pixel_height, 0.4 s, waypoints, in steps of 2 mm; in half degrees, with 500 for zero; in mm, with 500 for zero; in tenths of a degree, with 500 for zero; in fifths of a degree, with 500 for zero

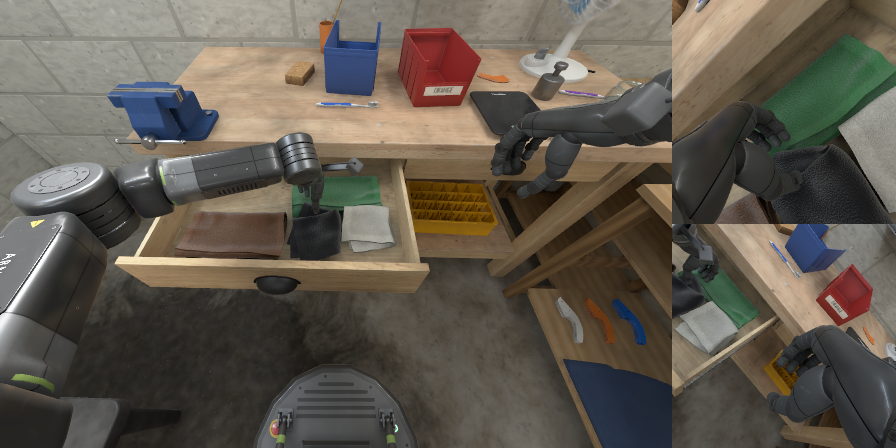R 273 267 280, -1 100 0, -31 0 95, 35, tips 15 22 124, 21 72 125, 4 72 125, -12 72 121, -28 75 109. L -51 489 427, -1 99 -11, -1 -11 -99, 40, tips 15 -19 124, 21 -75 125, 4 -74 125, -12 -75 122, -28 -77 109. Base. Head 0 46. Camera 1270, 0 81 59, 100 0 0

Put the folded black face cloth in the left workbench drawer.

R513177502t500500500i500500500m500500500r500500500l500500500 L315194398509500499501t500500500i499500500m500499500r500500500l500500501 B500500500 E499500
